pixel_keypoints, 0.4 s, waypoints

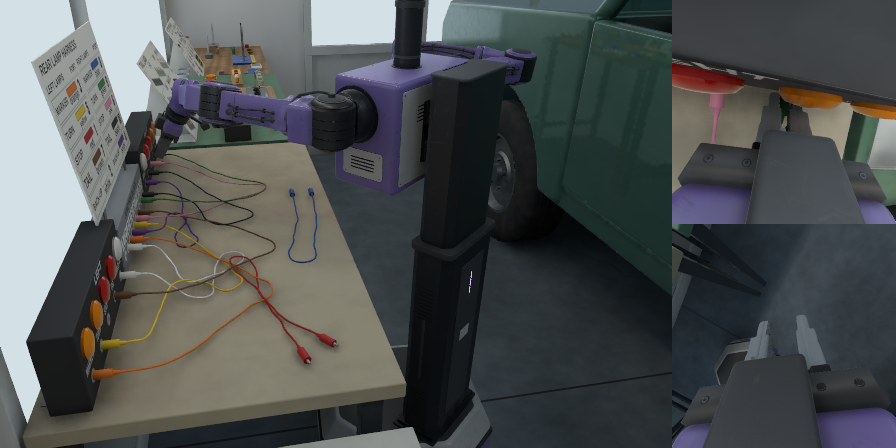R 148 -400 1867, -33 68 65, 64 -35 69, 30. L -522 -214 1669, -51 71 48, -18 -63 75, 12. Base. Camera 626, 0 -89 -46

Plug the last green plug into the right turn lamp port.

R558273500539321500547317500 L340344501326386503324397498 B500500500
